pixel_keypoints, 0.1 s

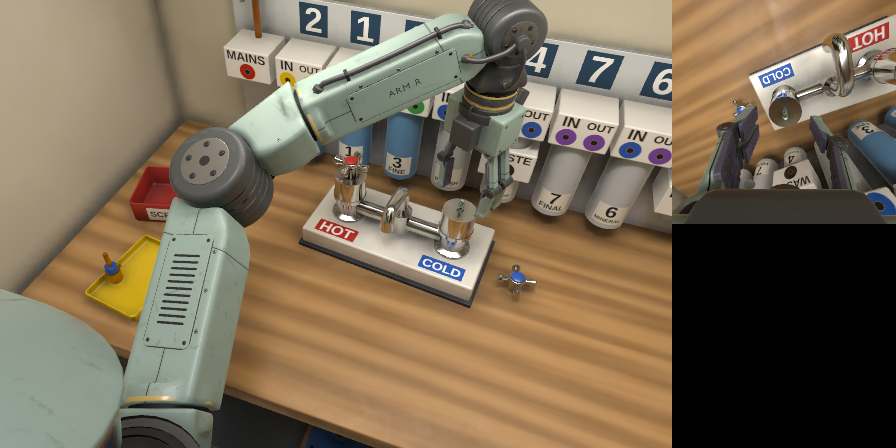R 188 -50 778, 0 69 72, -68 -53 51, 66. Camera 689, 1 -69 -72

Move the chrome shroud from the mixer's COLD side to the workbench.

R639372534647492531602448529
